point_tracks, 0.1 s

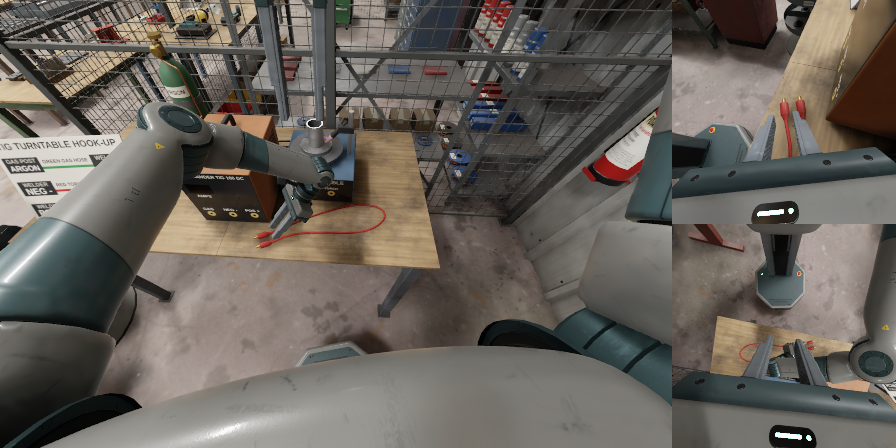R -49 -166 325, -1 71 71, -100 -1 -1, 40. L -206 21 755, -61 64 47, -39 -76 52, 32. Base. Head -9 55. Camera 707, 0 -57 -82
0: (290.4, -10.8, 0.240)
1: (321.6, 109.1, 0.325)
2: (280.4, 108.5, 0.324)
10: (292.6, 205.2, 0.699)
11: (272.1, 223.3, 0.769)
12: (275.9, 235.3, 0.741)
base: (0.000, 0.000, 0.000)
head: (-0.161, 0.961)

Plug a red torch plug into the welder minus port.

0: (290.5, -10.8, 0.240)
1: (321.6, 109.1, 0.325)
2: (280.5, 108.5, 0.325)
10: (290.3, 208.5, 0.706)
11: (270.5, 225.9, 0.777)
12: (274.0, 238.0, 0.749)
